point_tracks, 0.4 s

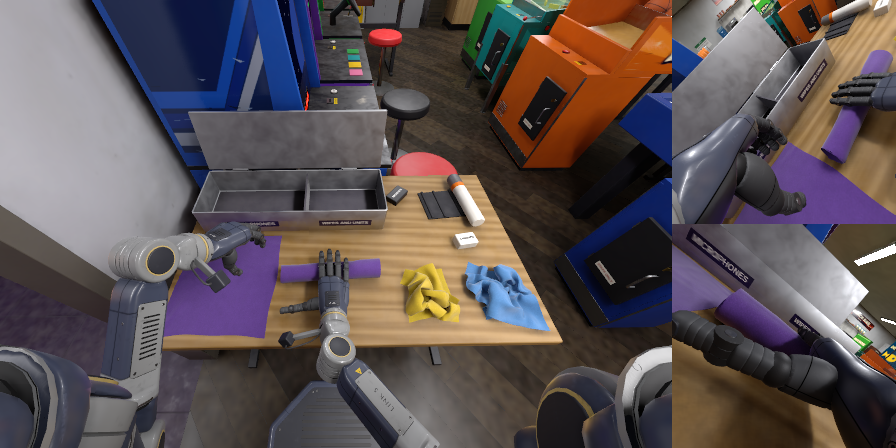R -25 181 719, -3 16 99, -4 -99 16, 96, tips 123 7 36, 26 144 96, 4 150 106, -18 145 97, -40 123 84. L -204 77 607, 7 51 86, -49 77 -42, 66, tips 15 -6 125, 21 -87 125, 4 -87 125, -12 -88 122, -28 -90 109. Base. Head 0 52. Camera 659, 0 -61 -79
0: (325.5, 292.2, 0.600)
1: (326.6, 309.4, 0.709)
2: (325.3, 266.8, 0.728)
3: (0.123, 0.007, 0.036)
4: (0.026, 0.144, 0.096)
5: (0.004, 0.150, 0.106)
6: (-0.018, 0.145, 0.097)
7: (-0.040, 0.123, 0.084)
10: (226.7, 231.0, 0.504)
11: (236.8, 271.0, 0.589)
12: (259.6, 241.2, 0.625)
13: (0.015, -0.006, 0.125)
14: (0.021, -0.087, 0.125)
15: (0.004, -0.087, 0.125)
16: (-0.012, -0.088, 0.122)
17: (-0.028, -0.090, 0.109)
base: (0.000, 0.000, 0.000)
head: (0.001, 0.908)

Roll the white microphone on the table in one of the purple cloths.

0: (325.5, 282.6, 0.619)
1: (326.6, 301.2, 0.727)
2: (325.3, 259.9, 0.747)
3: (0.123, 0.008, 0.035)
4: (0.026, 0.144, 0.097)
7: (-0.039, 0.123, 0.085)
10: (226.8, 231.0, 0.504)
11: (236.8, 271.0, 0.589)
12: (259.7, 241.2, 0.625)
13: (0.015, -0.007, 0.125)
16: (-0.013, -0.088, 0.121)
